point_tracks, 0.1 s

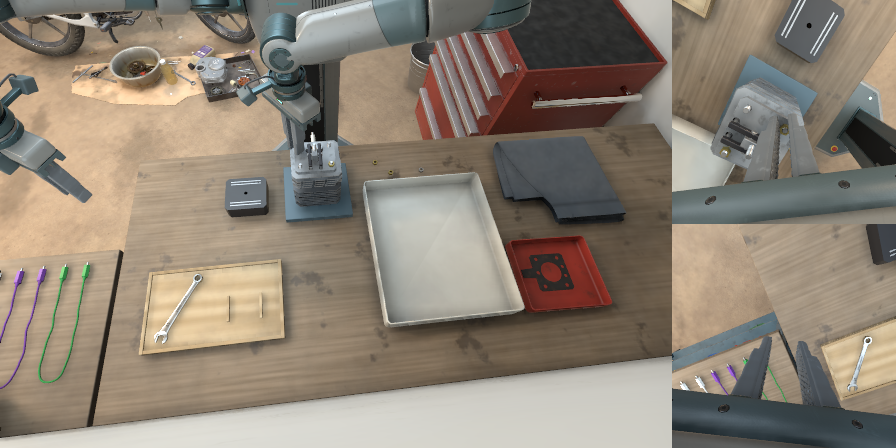R -525 -66 673, -2 44 90, 91 38 -16, 33. L -94 -184 786, -2 44 90, -69 -66 30, 12. Base. Camera 813, 2 -44 -90
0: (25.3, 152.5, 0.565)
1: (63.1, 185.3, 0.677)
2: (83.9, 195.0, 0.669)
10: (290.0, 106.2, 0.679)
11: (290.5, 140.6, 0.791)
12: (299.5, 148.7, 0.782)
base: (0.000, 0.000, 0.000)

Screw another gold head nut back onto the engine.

0: (25.3, 152.6, 0.565)
1: (63.2, 185.4, 0.677)
2: (84.0, 195.0, 0.669)
10: (289.1, 105.1, 0.680)
11: (293.3, 140.2, 0.792)
12: (295.3, 146.8, 0.784)
